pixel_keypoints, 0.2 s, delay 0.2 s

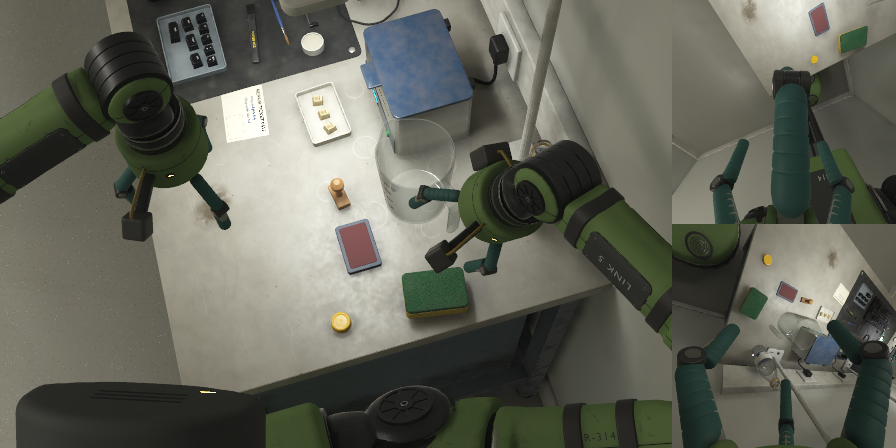R 144 -5 1052, -29 15 94, -92 -33 -23, 102. L -163 -34 989, 9 42 90, 96 -28 3, 102. Camera 1293, -9 -42 -90

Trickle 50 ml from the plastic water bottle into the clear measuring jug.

R676493561655530558586441544 L327373500
